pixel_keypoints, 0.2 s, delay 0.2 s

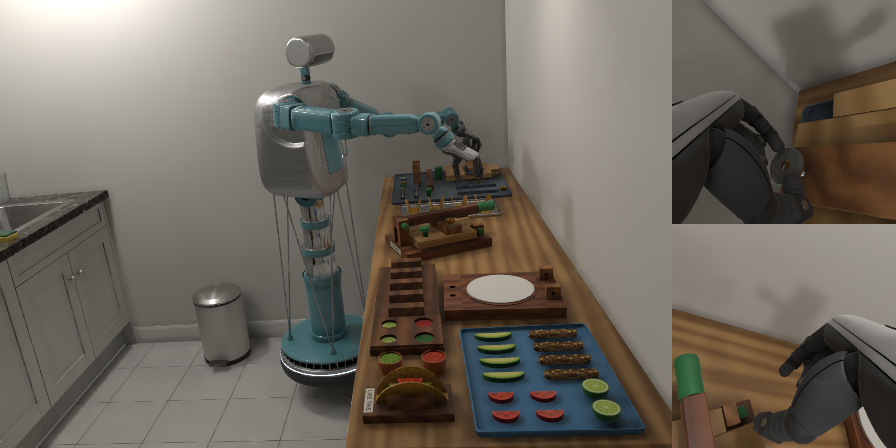R 424 -142 1918, 19 88 44, 83 9 -55, 28, tips 14 17 124, 15 77 125, 6 43 74. L 632 -322 2811, 10 95 30, -86 23 -46, 16, tips 17 -24 107, 18 -68 108, 6 -44 65. Base. Camera 734, -11 -94 -31

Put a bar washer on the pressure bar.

R627380500625432499636433501t500500500m500500500 L632360501631398502635397499t500498499i501504499m500500500 B500500500
